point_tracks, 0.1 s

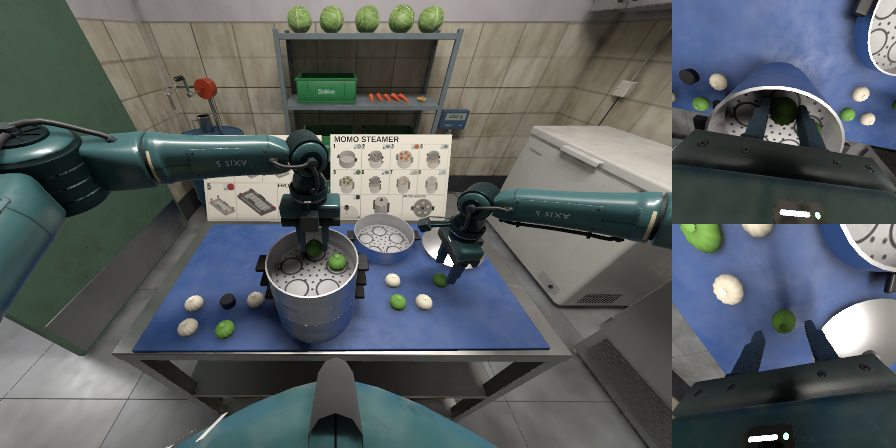R 280 115 572, 0 77 64, -1 -64 77, 56. L -48 47 494, 0 76 64, 100 -1 1, 36. Base. Head 0 40. Camera 525, 0 -77 -64
0: (461.6, 233.3, 0.495)
1: (450.6, 280.5, 0.542)
2: (439.1, 256.7, 0.601)
10: (309.0, 198.9, 0.417)
11: (325.9, 244.0, 0.495)
12: (300.4, 244.4, 0.494)
base: (0.000, 0.000, 0.000)
head: (-0.001, 0.698)

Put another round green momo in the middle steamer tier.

0: (460.9, 234.5, 0.497)
1: (450.1, 281.5, 0.545)
2: (438.6, 257.6, 0.604)
10: (309.0, 199.4, 0.418)
11: (325.3, 244.3, 0.496)
12: (301.1, 244.7, 0.495)
